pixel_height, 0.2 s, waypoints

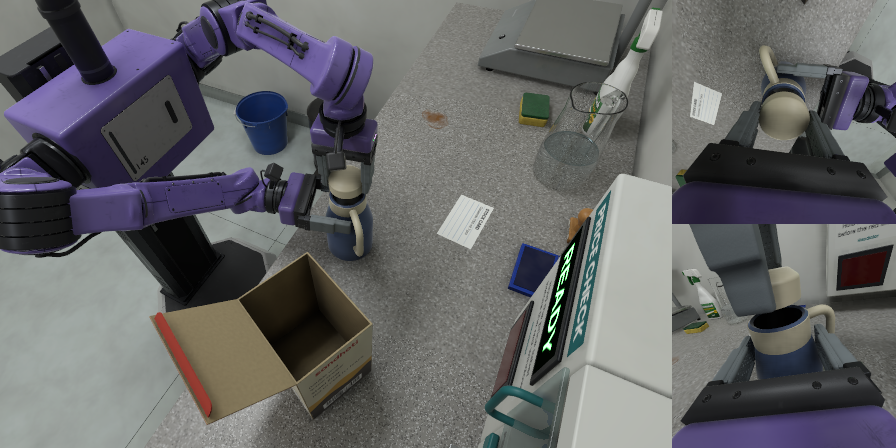R -12 596 482, 98 7 -19, -19 0 -98, 81. L -13 525 487, 0 100 1, -95 0 30, 62. Camera 718, -5 80 60, 100 6 0

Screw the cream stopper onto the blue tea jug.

R347206122500500500490 L345181190499499500490
